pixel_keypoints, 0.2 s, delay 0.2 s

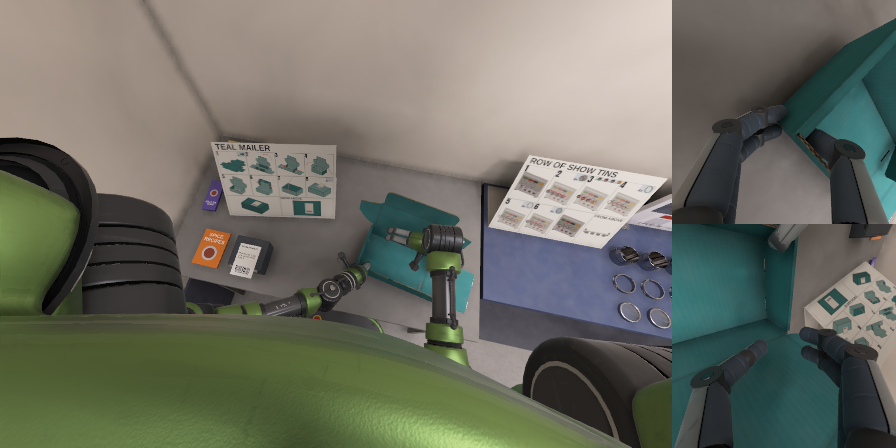R 192 46 887, -54 -8 84, -76 -37 -53, 35, tips 0 -27 145, 12 25 146, -12 26 146. L 74 155 977, 16 -7 98, 89 -42 -18, 1, tips 0 11 142, 12 -5 144, -12 -9 144. Base. Camera 1002, 0 -39 -92

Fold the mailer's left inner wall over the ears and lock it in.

R609546478590541491576528500t500500500i500500500m500500500 L515576506520564507518565505t500477488i500519490m500516492 B500500500
